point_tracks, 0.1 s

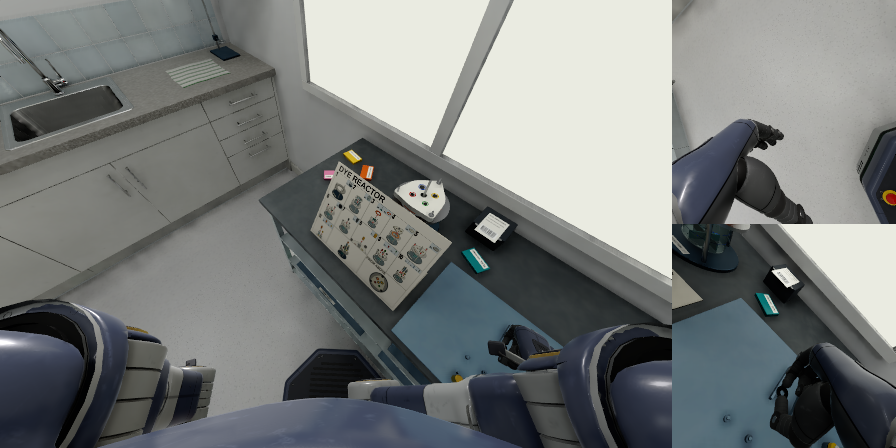R 419 311 577, 1 57 82, 58 -67 46, 4, tips 18 32 107, 18 59 108, 7 44 67, -10 41 60, -22 41 54. L -467 603 770, 43 79 44, 71 1 -70, 96, tips 15 12 123, 21 -106 124, 4 -106 125, -13 -107 122, -28 -104 102. Base. Camera 1571, 0 -57 -82
0: (536.0, 339.2, 0.478)
1: (500.9, 351.3, 0.571)
2: (503.3, 342.4, 0.582)
3: (0.018, 0.032, 0.107)
4: (0.018, 0.059, 0.108)
5: (0.007, 0.044, 0.067)
6: (-0.010, 0.041, 0.060)
7: (-0.022, 0.041, 0.054)
10: (169.0, 385.7, 0.717)
11: (200.8, 413.1, 0.729)
12: (191.0, 393.7, 0.811)
13: (0.015, 0.012, 0.123)
14: (0.021, -0.106, 0.124)
15: (0.004, -0.106, 0.125)
16: (-0.013, -0.107, 0.122)
17: (-0.028, -0.104, 0.102)
base: (0.000, 0.000, 0.000)

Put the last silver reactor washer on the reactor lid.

0: (550.5, 327.4, 0.442)
1: (510.3, 341.6, 0.536)
2: (512.1, 333.6, 0.546)
3: (0.018, 0.035, 0.105)
4: (0.019, 0.055, 0.106)
5: (0.007, 0.044, 0.068)
6: (-0.010, 0.041, 0.059)
7: (-0.021, 0.040, 0.054)
